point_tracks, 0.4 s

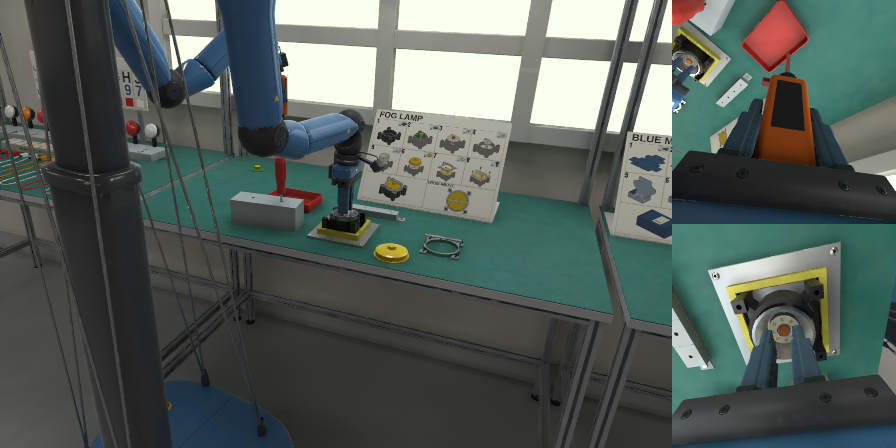R 24 -45 1349, -4 92 40, -36 36 -86, 20. L -160 -366 1449, 23 86 46, -27 -40 88, 46. Base. Camera 567, 3 -92 -40
0: (346.3, 163.1, 1.302)
1: (346.6, 203.8, 1.366)
2: (341.6, 208.7, 1.332)
10: (267.2, 53.7, 1.394)
11: (277.4, 93.9, 1.478)
12: (281.5, 98.0, 1.420)
base: (0.000, 0.000, 0.000)

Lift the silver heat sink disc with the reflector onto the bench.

0: (345.8, 170.8, 1.309)
1: (346.2, 210.9, 1.374)
2: (341.2, 216.0, 1.340)
10: (267.2, 53.3, 1.393)
11: (277.6, 93.8, 1.473)
12: (281.1, 97.3, 1.424)
